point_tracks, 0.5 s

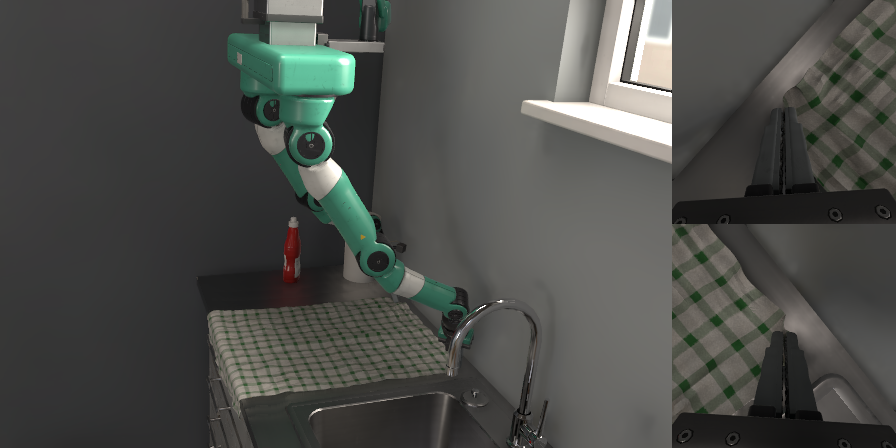R 314 360 1799, 14 71 69, 91 19 -37, 2. L 189 230 2153, 36 92 13, -42 28 -86, 2. Base. Camera 927, 6 -94 -33
0: (454.9, 333.6, 1.716)
1: (451.6, 360.2, 1.803)
2: (459.9, 362.4, 1.795)
10: (382.0, 261.5, 2.138)
11: (394.5, 298.1, 2.144)
12: (396.8, 295.4, 2.163)
base: (0.000, 0.000, 0.000)

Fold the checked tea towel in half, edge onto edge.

0: (453.4, 333.7, 1.719)
1: (450.2, 360.4, 1.806)
2: (458.0, 362.5, 1.798)
10: (381.9, 262.1, 2.135)
11: (394.0, 299.0, 2.139)
12: (396.6, 296.1, 2.160)
